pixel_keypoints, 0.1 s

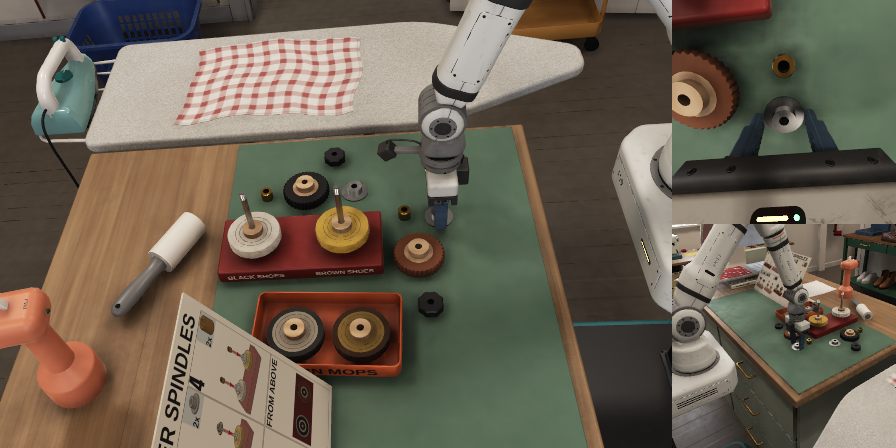R 181 -25 1145, 10 64 76, 2 -77 64, 48. Base. Camera 903, -10 -64 -76

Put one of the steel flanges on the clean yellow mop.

R603405500602487511601468489 B500500500
